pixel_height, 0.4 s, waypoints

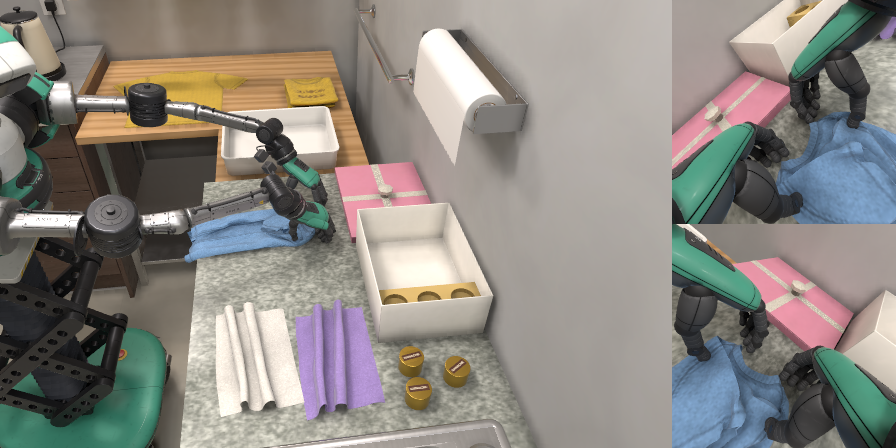R -67 870 1008, -17 97 17, 90 8 42, 50, tips 15 14 124, 21 79 125, 4 79 125, -13 80 122, -27 82 109. L -84 870 1109, -8 98 -17, -96 -3 28, 48, tips 15 -15 124, 21 -78 125, 4 -79 125, -12 -79 122, -28 -81 109. Base. Camera 890, 0 64 77, 100 0 0

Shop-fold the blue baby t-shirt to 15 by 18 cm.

R306233019500500500501t500500500i500500500m500500500r500500500l500500500 L302209017500500500501t500499500i500500500m500500500r500500500l500500500 B500500500
